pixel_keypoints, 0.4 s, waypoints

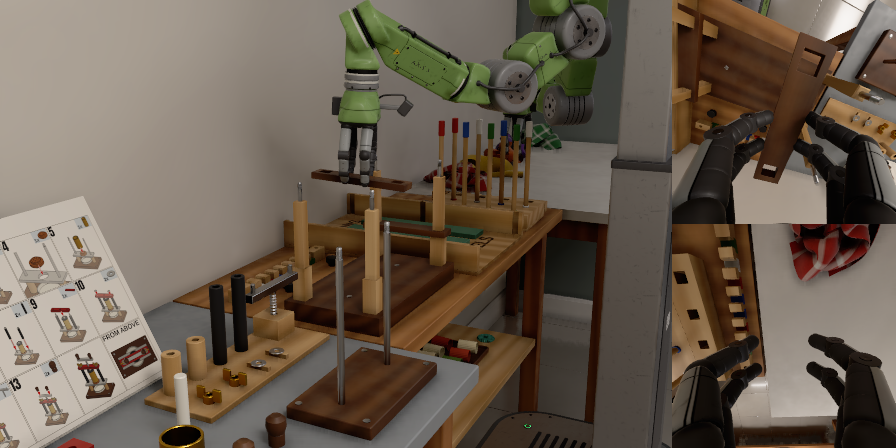R 504 -213 2240, 2 96 27, 50 -24 83, 55, tips 19 -35 147, 18 35 147, -18 35 147, -18 -35 147. L 37 -88 1419, -4 96 27, -17 26 -95, 33, tips 18 30 146, 18 -19 146, -18 -30 146, -18 19 146. Base. Camera 1301, -2 -96 -26

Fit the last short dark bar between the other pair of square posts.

R680321500t500500500i500500500m500500500r500499500 L498312455496421460500415451t500488497i500520492m500518495r500480492 B500500500
